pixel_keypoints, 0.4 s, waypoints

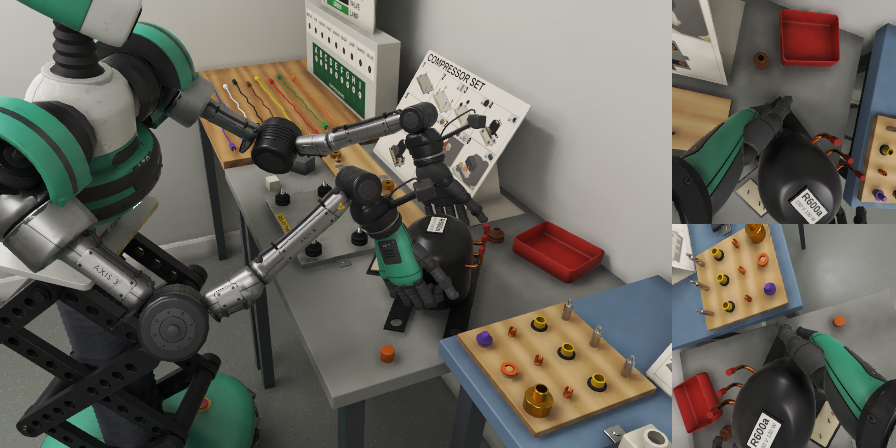R 173 77 952, 68 18 72, -3 98 -22, 0, tips 65 96 80, 24 81 104, 5 78 109, -13 74 106, -31 68 91. L 211 18 1039, -2 93 -38, -48 -34 -81, 0, tips 64 -95 80, 23 -80 105, 4 -77 110, -12 -74 105, -31 -69 91. Base. Camera 1485, -1 -84 -55

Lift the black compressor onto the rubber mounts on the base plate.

R558532499602536498602553499t500501500m500496499r501488492l500500500 L607418479609503477613508477t500499500i500500500m501508497r500508495 B500500500
